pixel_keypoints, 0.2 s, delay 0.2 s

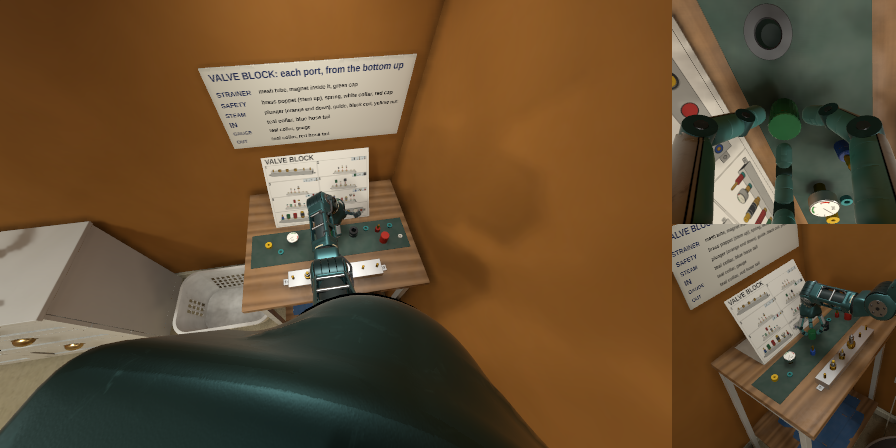R -10 18 937, 0 55 84, -63 65 -43, 43, tips 0 -30 152, 26 15 152, -26 15 152. Base. Head 20 57. Camera 844, 0 -54 -84

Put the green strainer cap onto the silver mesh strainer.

R497481507500501503493512509t500508500i493497500m504497500 B500500500
